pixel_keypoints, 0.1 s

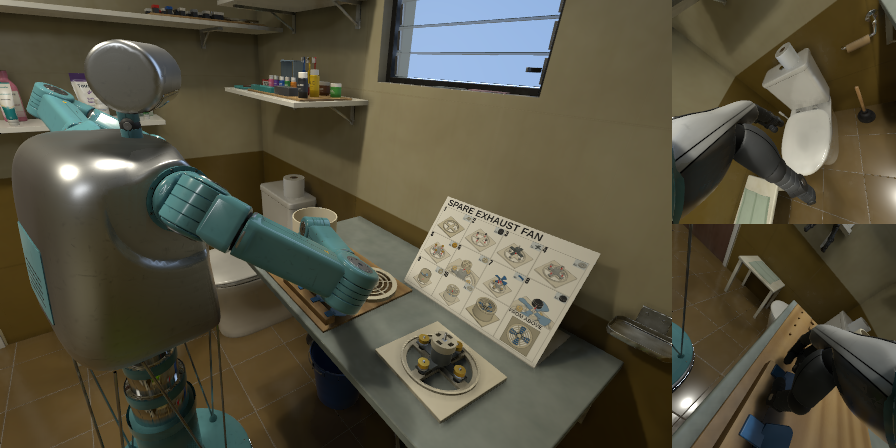R -138 156 1058, -4 91 42, -59 -36 72, 14, tips 17 26 106, 18 68 108, 6 43 74. L -559 -111 1297, -4 91 42, -28 40 -87, 96, tips 15 12 123, 21 -106 124, 4 -106 125. Base. Camera 627, 4 -91 -42

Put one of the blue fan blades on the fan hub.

R454526503456579506453573499t500505500i500495500m500500500 L347408500
